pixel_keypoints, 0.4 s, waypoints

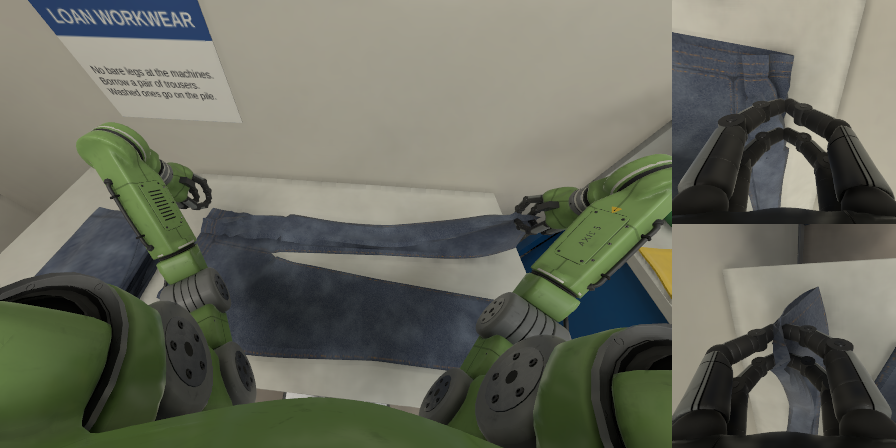R 507 -13 601, 4 19 98, -8 98 -19, 0, tips 18 -12 145, 18 4 143, -18 6 143, -18 -9 145. L -388 -74 646, 2 23 97, 8 -97 23, 0, tips 19 6 147, 18 -5 146, -18 -5 146, -18 5 146. Base. Camera 662, 0 -57 -82

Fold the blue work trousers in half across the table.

R730474500686486500687497500t500521488i500474484m500473484r500531481 L336436554365463541363475532t500509500i500491501m500492501r500509501 B500500500
